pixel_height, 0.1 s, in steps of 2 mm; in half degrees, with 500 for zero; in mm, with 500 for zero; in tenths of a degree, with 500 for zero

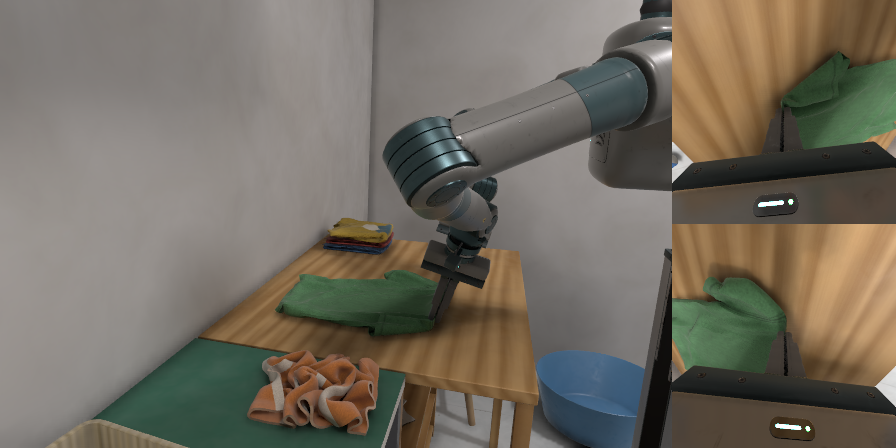R 286 457 1227, -31 94 -15, 91 26 -32, 2. L 225 457 1026, -17 94 30, -93 -26 25, 3. Base. Camera 1254, 0 24 97, 100 -1 0

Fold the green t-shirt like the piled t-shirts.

R447284395500500500502 L439317395500500500497 B500500500
